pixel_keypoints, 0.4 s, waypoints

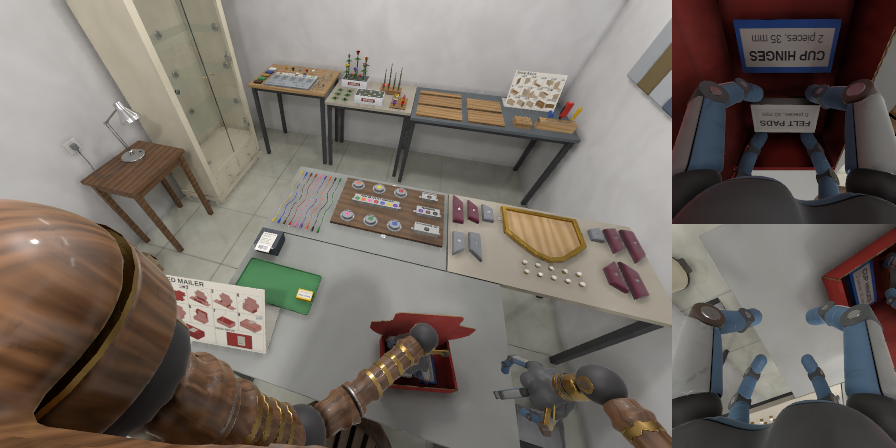R 560 520 807, -11 57 81, -15 -82 56, 90, tips 0 -55 179, 54 0 178, 0 55 179, -54 0 179. L 257 517 977, 0 65 76, 66 58 -49, 87, tips 0 54 179, 53 0 179, 0 -53 179, -53 -1 179. Base. Camera 1132, 0 -64 -76

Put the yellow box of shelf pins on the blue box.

R706743500688782497667714503t500500500i500500500m500500500r500500500 L578682445583718445557676454t500500500i500500500m500499500r499500500 B500500500
